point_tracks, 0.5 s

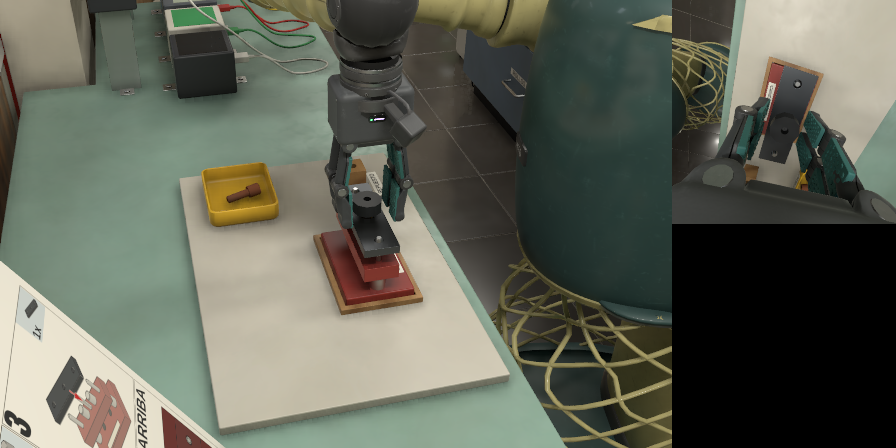R 36 -27 915, 0 81 58, -97 14 -19, 46. Camera 623, 0 -81 -58
0: (369.1, 103.3, 0.845)
1: (395.1, 195.1, 0.921)
2: (338.3, 203.0, 0.909)

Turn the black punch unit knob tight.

0: (368.9, 103.3, 0.844)
1: (378.0, 197.5, 0.917)
2: (355.5, 200.6, 0.912)
